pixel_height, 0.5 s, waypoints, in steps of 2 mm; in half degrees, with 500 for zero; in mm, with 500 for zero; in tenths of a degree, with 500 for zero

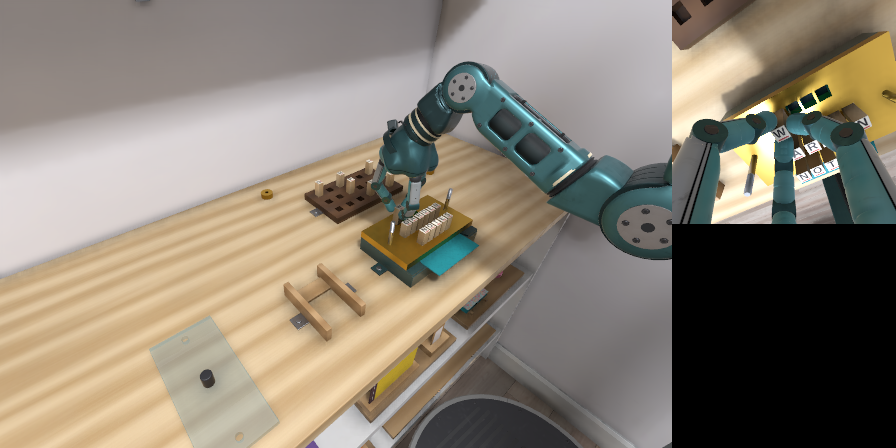R 133 380 526, 3 100 4, 94 -2 -34, 12, tips 0 -17 152, 10 6 152, -13 8 152. Base. Camera 1261, 2 63 78, 100 -2 0

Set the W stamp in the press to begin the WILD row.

R401204443500500500506t500497499i503502500m497501500 B500500500
